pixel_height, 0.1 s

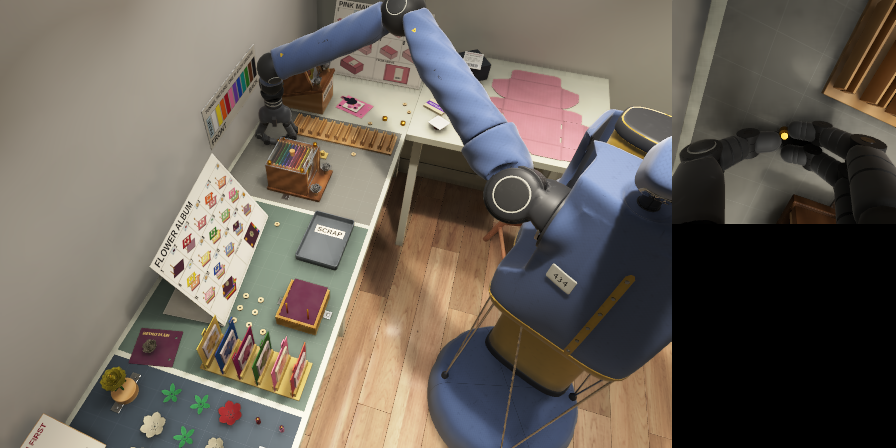R -201 1202 1322, 0 100 0, 100 0 4, 3, tips 0 -15 157, 15 14 159, -15 7 158. Base. Camera 1204, 1 78 62, 100 -1 0

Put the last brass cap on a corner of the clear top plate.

R277143000500500500497t500505498i500495498m500499499 B500500500
